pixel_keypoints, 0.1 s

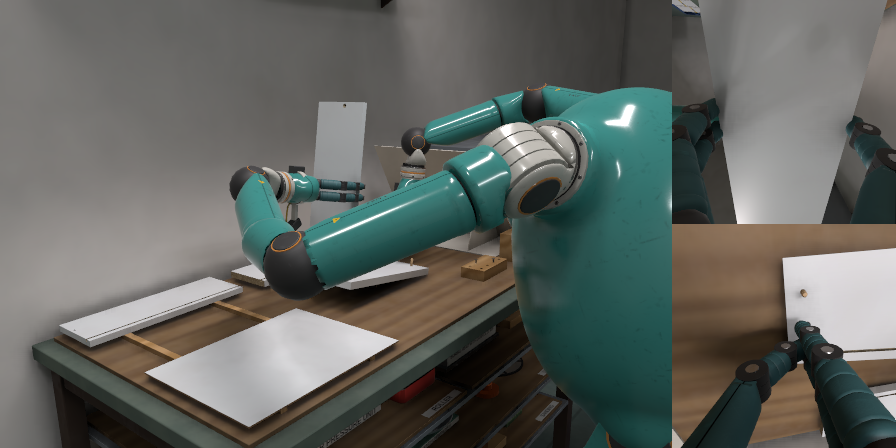R 171 35 1499, -9 99 14, -66 5 -75, 0, tips 0 18 141, 12 19 157, -12 21 157. L -4 -73 1263, 63 -3 77, -77 -14 62, 110, tips 0 65 146, 12 -62 147, -12 -62 147. Base. Camera 480, -3 -97 -24

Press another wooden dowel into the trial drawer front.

R564446510562517510557518510t500517484i500495500m500493499 L458445500476441496519450503t500461500i500536501m500532501 B500500500
